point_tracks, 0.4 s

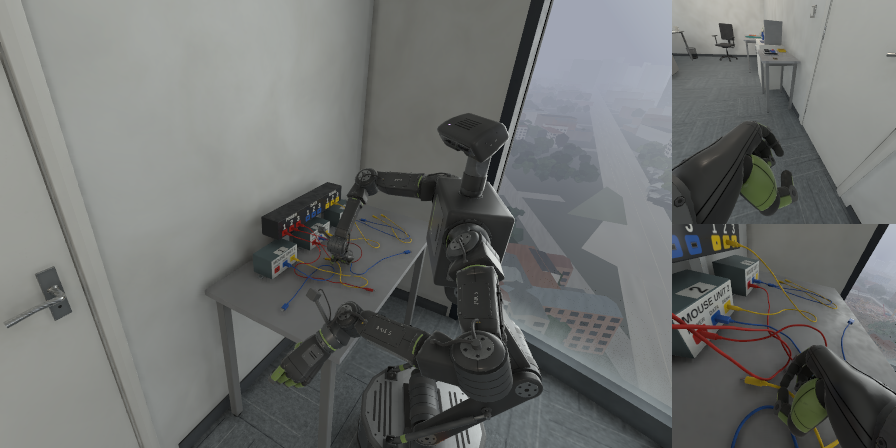R -1 168 1513, -34 67 66, 68 -30 66, 0, tips 18 38 106, 20 52 108, 7 45 65, -10 41 59, -21 41 53. L -139 348 831, -60 51 61, 47 -39 79, 12, tips 17 -28 106, 18 -66 108, 7 -44 74, -10 -41 66, -21 -39 60. Base. Camera 1609, 5 -89 -46
0: (344.8, 244.4, 1.433)
1: (333.3, 262.4, 1.506)
2: (336.4, 260.7, 1.519)
3: (0.018, 0.038, 0.106)
4: (0.020, 0.052, 0.108)
5: (0.007, 0.045, 0.065)
6: (-0.010, 0.041, 0.059)
7: (-0.021, 0.041, 0.053)
10: (304.6, 353.7, 0.758)
11: (281.1, 363.2, 0.844)
12: (273.1, 372.7, 0.819)
13: (0.017, -0.028, 0.106)
14: (0.018, -0.066, 0.108)
15: (0.007, -0.044, 0.074)
16: (-0.010, -0.041, 0.066)
17: (-0.021, -0.039, 0.060)
base: (0.000, 0.000, 0.000)

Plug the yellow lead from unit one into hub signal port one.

0: (355.1, 247.9, 1.425)
1: (342.2, 266.9, 1.491)
2: (344.6, 264.8, 1.506)
3: (0.018, 0.042, 0.104)
4: (0.020, 0.048, 0.106)
10: (304.6, 353.8, 0.758)
11: (281.1, 363.3, 0.844)
12: (273.1, 372.7, 0.819)
16: (-0.010, -0.040, 0.065)
